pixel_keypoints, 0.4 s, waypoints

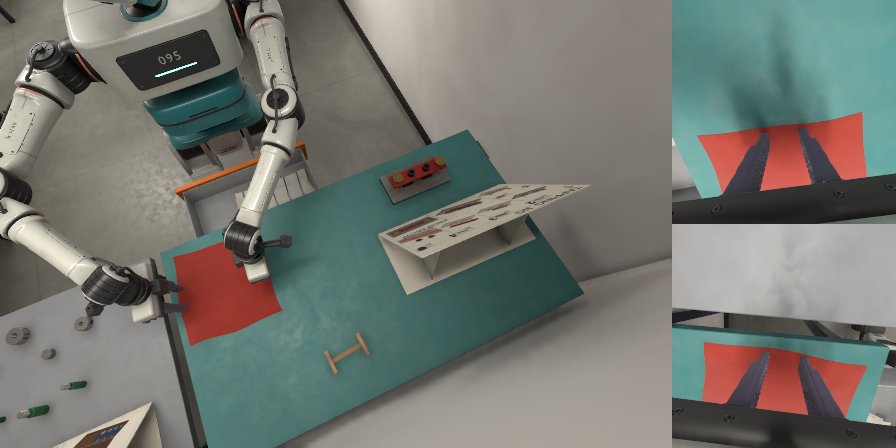R -429 206 879, 11 32 94, -35 -87 34, 46. L -208 127 903, -6 38 92, 34 88 -34, 45. Base. Camera 1758, -2 -35 -94

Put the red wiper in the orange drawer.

R319603514348625514345596511 L419550513430581513424554510 B500500500
